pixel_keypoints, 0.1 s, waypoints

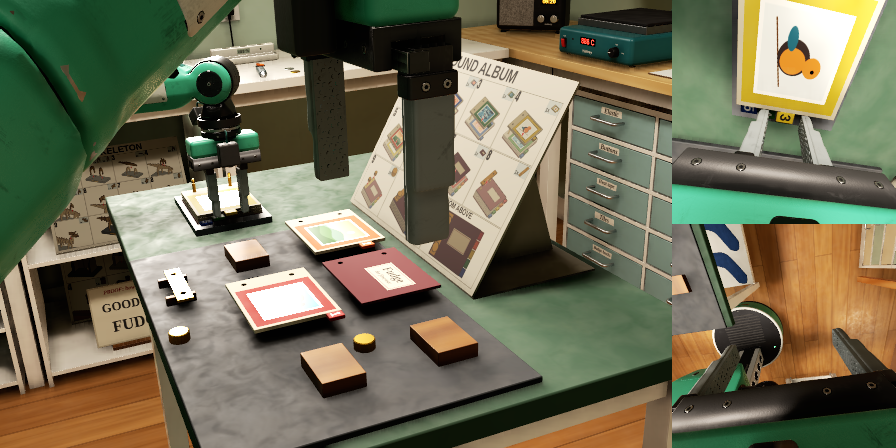R 21 -22 441, 6 93 36, 40 31 -86, 110. L -175 -28 1309, 8 95 30, 93 -18 32, 36. Camera 474, -6 -93 -36

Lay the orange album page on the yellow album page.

R527120500 L388329482413434482381442482
